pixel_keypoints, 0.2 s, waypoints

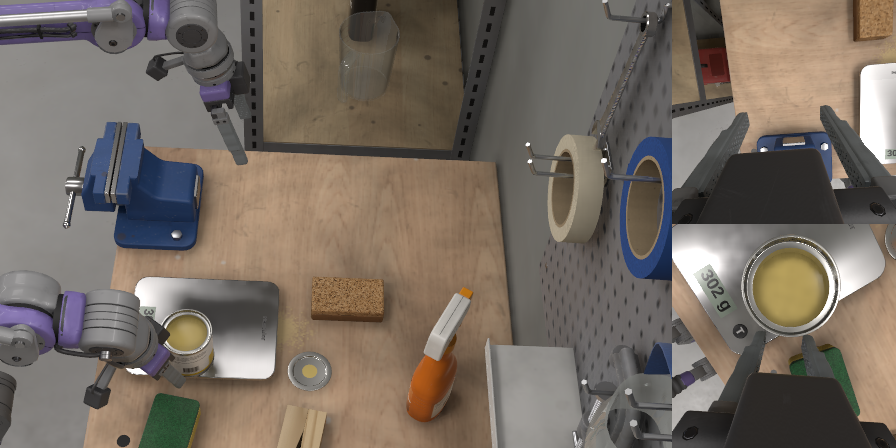R -243 207 1507, 13 37 92, 81 50 -31, 40. L -141 -135 1599, 21 58 79, -1 81 -59, 80. Camera 1396, 5 -59 -81

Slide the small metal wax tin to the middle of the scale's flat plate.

R311673507 L382283500
